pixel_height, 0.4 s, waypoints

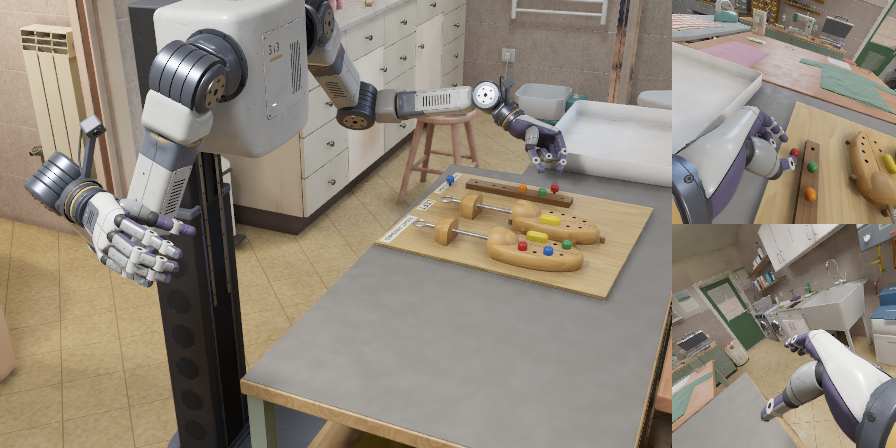R -218 473 927, 92 38 -6, 1 -18 -98, 96, tips 15 -12 123, 21 106 124, 4 106 125, -13 107 122, -28 104 102. L 452 662 1622, 4 64 -76, -100 0 -6, 13, tips 15 -27 124, 15 -67 125, 7 -44 74, -10 -40 66, -21 -39 60. Base. Camera 725, -1 44 90, 100 3 0

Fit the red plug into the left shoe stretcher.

R179242253 L554183033500500500499t500500500i500500500m500500500r500500500l500500500 B500500500
